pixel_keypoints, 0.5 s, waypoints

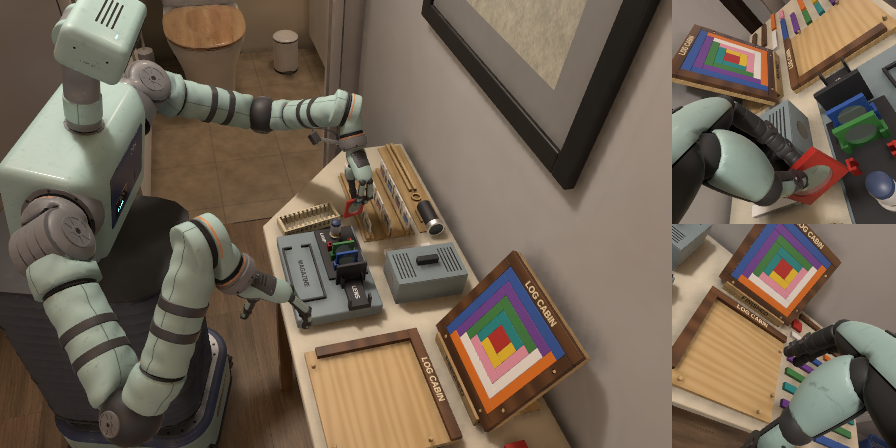R -100 152 911, -5 71 71, 100 7 0, 81, tips 13 -10 103, 18 89 104, 3 90 105. L 46 -57 1269, -9 76 64, -55 -58 61, 2, tips 12 -32 104, 17 -46 105, 3 -47 105. Base. Camera 1013, 5 -71 -71

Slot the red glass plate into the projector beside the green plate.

R436566500 L514434496504494495507501497t500492497i500506498m500503498 B500500500
